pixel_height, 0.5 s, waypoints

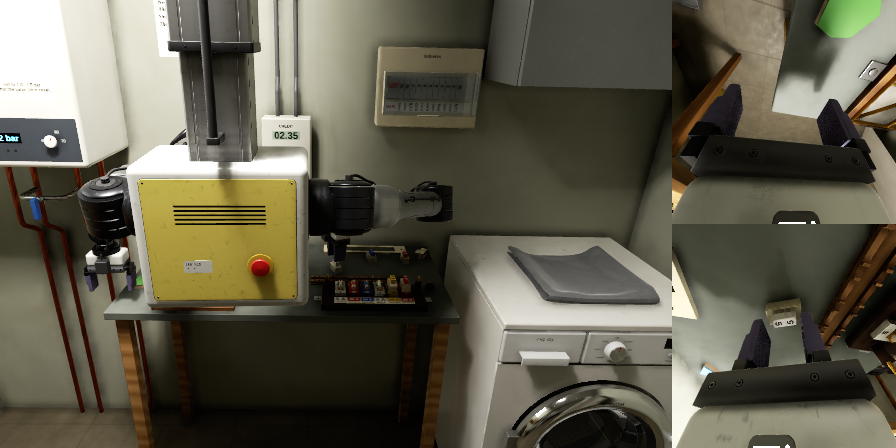R 15 640 1339, 0 100 0, 40 0 -92, 40. L -612 643 1120, 0 100 0, 100 0 6, 94. Base. Camera 698, 1 37 93, 100 -2 0

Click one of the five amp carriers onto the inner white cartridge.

R335260034500501500500 L112283055 B500500500
